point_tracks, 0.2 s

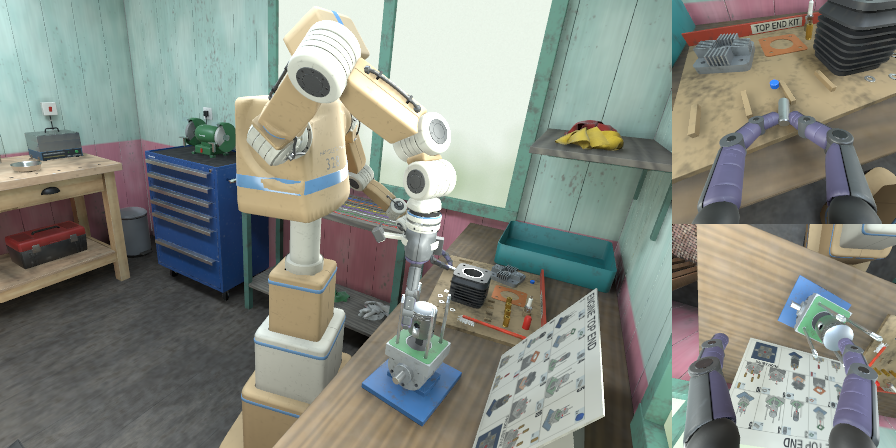R 144 143 739, -6 93 36, 28 -33 90, 126, tips 0 -74 146, 0 74 147. L 423 158 1466, 58 69 -43, -73 20 -66, 8, tips 0 13 146, 0 -12 146. Base. Camera 1519, 6 -93 -36
0: (419.0, 240.7, 0.695)
1: (405.8, 319.4, 0.673)
2: (414.1, 280.3, 0.804)
3: (0.000, -0.074, 0.146)
4: (0.000, 0.074, 0.147)
10: (424.9, 242.2, 1.518)
11: (444.6, 265.6, 1.457)
12: (448.6, 263.6, 1.475)
13: (0.000, 0.013, 0.146)
14: (0.000, -0.012, 0.146)
base: (0.000, 0.000, 0.000)

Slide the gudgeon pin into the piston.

0: (418.8, 240.5, 0.695)
1: (405.6, 319.1, 0.673)
2: (413.9, 280.2, 0.804)
10: (425.2, 239.7, 1.515)
11: (445.5, 262.8, 1.456)
12: (448.3, 261.4, 1.469)
13: (0.000, 0.005, 0.143)
14: (0.000, 0.000, 0.141)
